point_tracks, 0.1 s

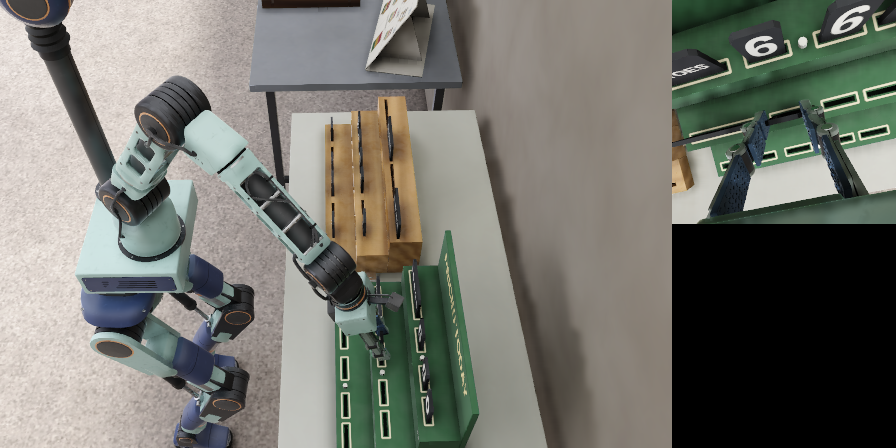R 89 231 1270, 35 57 74, 1 79 -61, 43. Base. Camera 1310, -1 -61 -79
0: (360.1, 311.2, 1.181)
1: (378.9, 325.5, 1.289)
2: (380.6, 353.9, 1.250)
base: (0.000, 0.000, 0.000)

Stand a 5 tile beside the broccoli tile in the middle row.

0: (360.0, 313.9, 1.189)
1: (378.7, 329.1, 1.295)
2: (380.3, 354.8, 1.260)
